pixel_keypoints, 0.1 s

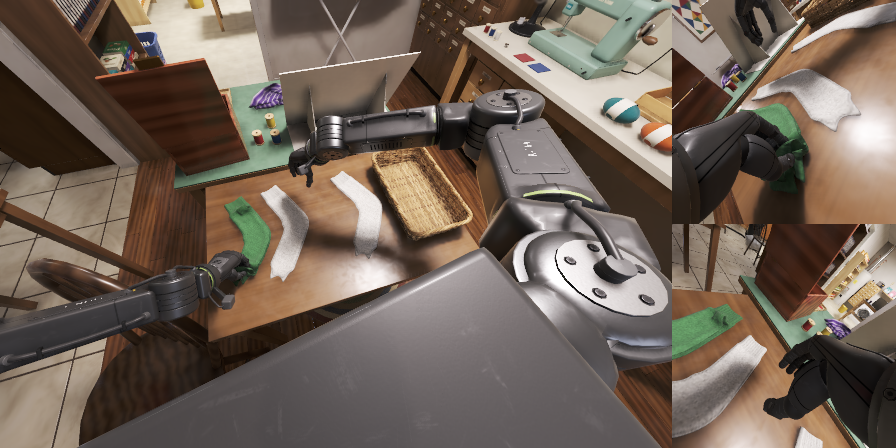R -96 -129 644, -8 57 82, -69 -62 36, 44, tips 12 11 104, 18 67 106, 3 68 105, -10 68 102, -23 69 92. L -245 127 602, 7 48 87, -17 87 -46, 0, tips 14 -37 102, 18 -50 106, 3 -49 105, -10 -45 102, -23 -47 92. Base. Head -25 59. Camera 607, 0 -51 -86

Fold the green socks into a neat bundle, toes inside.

R463376500473441498457420502t500500500i500500500m500500500r500500500l500500500 L381515487404553483405547479t501486493i499514495m500505498r500500500l500501500 B500500500 E500500
